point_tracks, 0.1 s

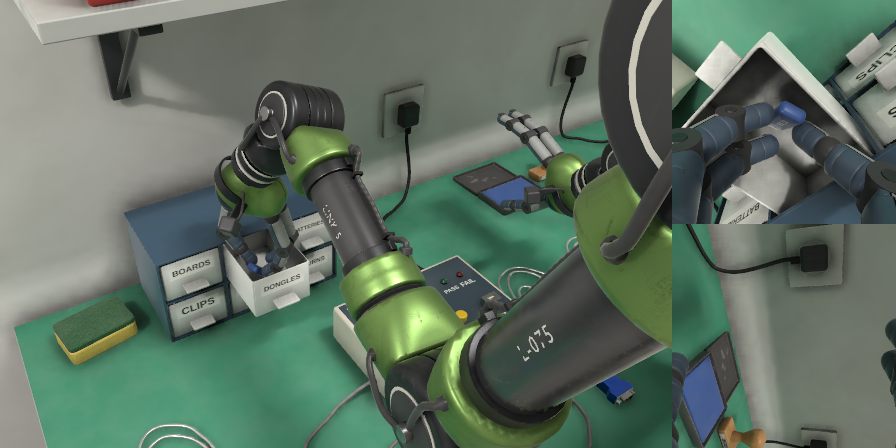R 274 -95 994, -51 -35 78, -10 -89 -45, 126, tips 0 -75 146, 12 74 147, -12 74 147. L -101 46 842, 2 77 63, -95 -18 26, 9, tips 0 14 145, 12 -15 147, -12 -10 145. Camera 655, 0 -81 -59
0: (570.8, 185.3, 0.900)
1: (508.0, 204.2, 1.027)
2: (510.6, 117.7, 0.961)
3: (0.000, -0.075, 0.146)
4: (0.012, 0.074, 0.147)
5: (-0.012, 0.074, 0.147)
10: (249.4, 184.2, 0.766)
11: (249.2, 255.4, 0.845)
12: (269.4, 259.8, 0.838)
13: (0.000, 0.014, 0.145)
14: (0.012, -0.015, 0.147)
15: (-0.012, -0.010, 0.145)

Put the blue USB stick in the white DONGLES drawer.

0: (570.6, 185.3, 0.900)
1: (507.8, 204.2, 1.027)
2: (510.5, 117.7, 0.961)
10: (249.4, 184.2, 0.766)
11: (250.3, 255.6, 0.845)
12: (268.3, 259.5, 0.838)
13: (0.000, 0.013, 0.145)
14: (0.012, -0.013, 0.146)
